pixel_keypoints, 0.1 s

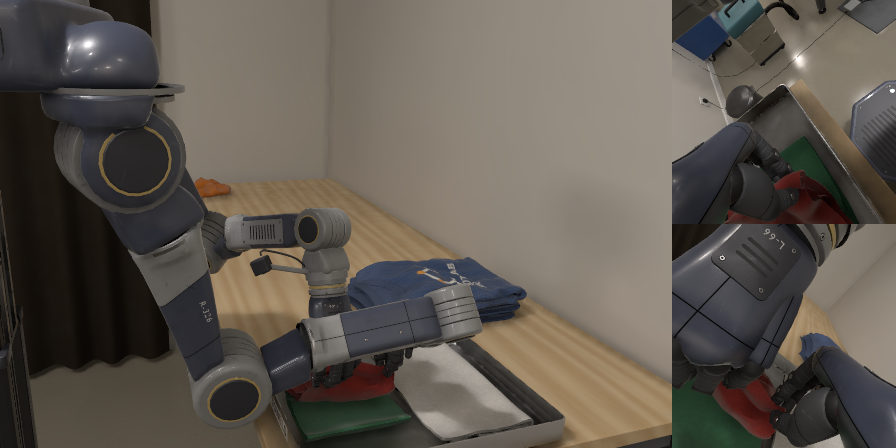R 80 230 994, -12 83 54, -31 -55 78, 1, tips 14 33 124, 21 49 125, 4 50 126, -13 47 122, -27 49 109. L -26 243 950, -13 83 54, -31 -56 77, 2, tips 14 -32 125, 21 -50 125, 4 -48 126, -13 -48 122, -27 -49 109. Base. Camera 577, 2 -96 -27

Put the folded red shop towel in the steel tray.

R565648485552732491548721487t502511497i499493497m501497498l500501500 L496670484484743487488756491t502484495i500505498m500505498r500500500l500500500 B500500500
